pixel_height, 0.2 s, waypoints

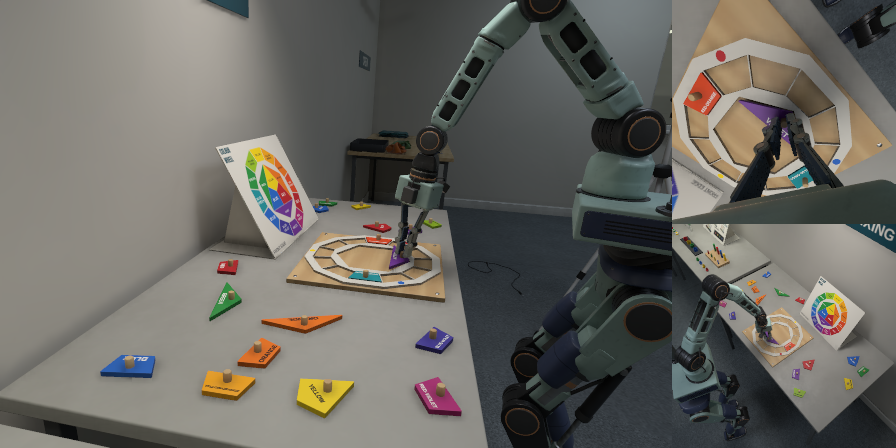R 192 375 1039, -14 99 3, 73 12 -67, 12. Base. Camera 427, 1 29 96, 100 -4 0

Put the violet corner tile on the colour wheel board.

R405248050499500499488
